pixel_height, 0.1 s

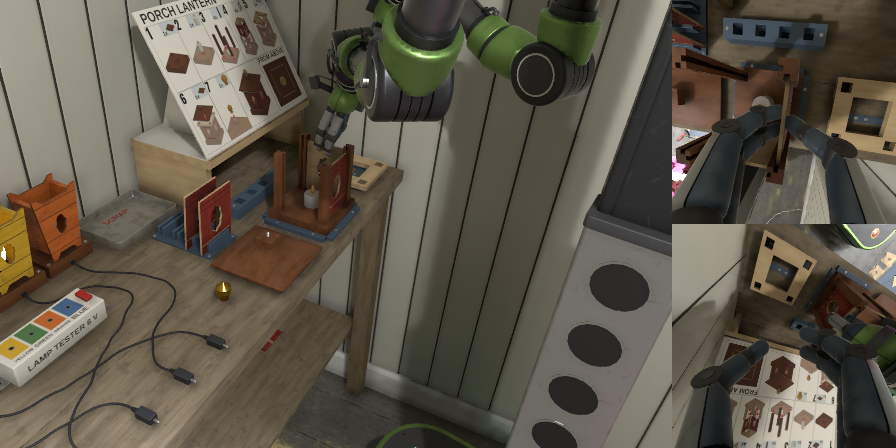R 87 383 1239, -34 94 -2, 7 0 -100, 33, tips 0 -25 145, 12 25 147, -12 24 146. L 13 523 1100, -29 96 -2, 40 15 90, 0, tips 0 8 144, 12 -8 146, -12 -8 146. Base. Camera 668, 3 55 84, 100 -6 0

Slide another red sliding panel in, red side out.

R383076267t500500500i500500500m500500500 L326145143500500500500t500501500i500499500m500499500 B500500500
